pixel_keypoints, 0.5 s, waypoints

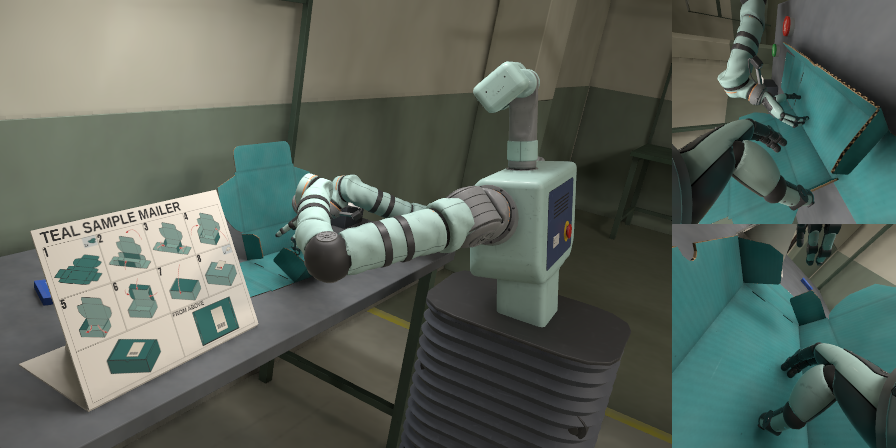R -73 73 1777, -14 94 32, -88 3 -48, 59, tips 10 4 104, 17 77 105, 3 75 105. L -122 13 1578, -68 55 48, -40 26 -88, 64, tips 13 -2 105, 17 -78 106, 3 -78 105. Base. Camera 1441, 14 -94 -32

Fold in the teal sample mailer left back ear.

R479485504484544502462546505t503500501i500498501m501499501 L481490485436514500455505492t500496500i500504500m500504500 B500500500
